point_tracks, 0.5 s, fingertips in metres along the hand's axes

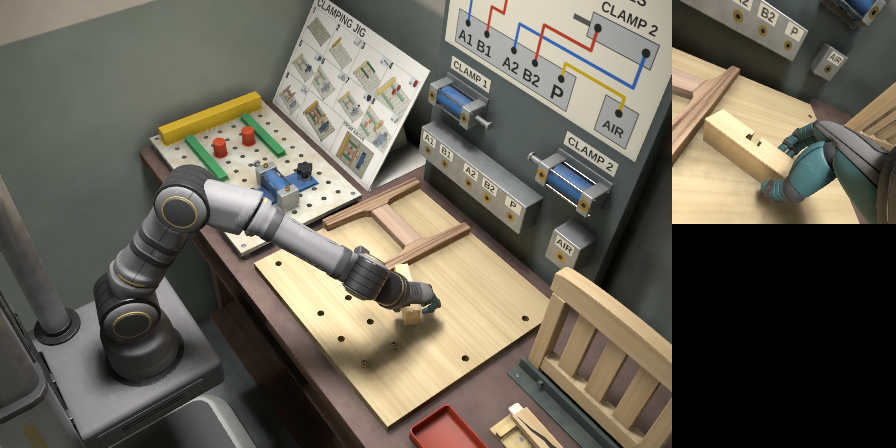R 144 159 1272, -4 49 87, 99 -9 10, 39, tips 13 13 104, 18 65 105, 3 65 106. Base. Camera 1078, 0 -70 -71
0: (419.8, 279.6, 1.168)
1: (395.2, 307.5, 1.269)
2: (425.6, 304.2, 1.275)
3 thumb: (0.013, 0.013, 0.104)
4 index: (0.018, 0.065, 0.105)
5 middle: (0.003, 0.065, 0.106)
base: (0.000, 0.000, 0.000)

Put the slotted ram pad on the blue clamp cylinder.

0: (419.8, 279.5, 1.168)
1: (400.0, 306.9, 1.270)
2: (420.9, 304.6, 1.274)
3 thumb: (0.013, 0.022, 0.104)
4 index: (0.018, 0.055, 0.105)
5 middle: (0.003, 0.053, 0.106)
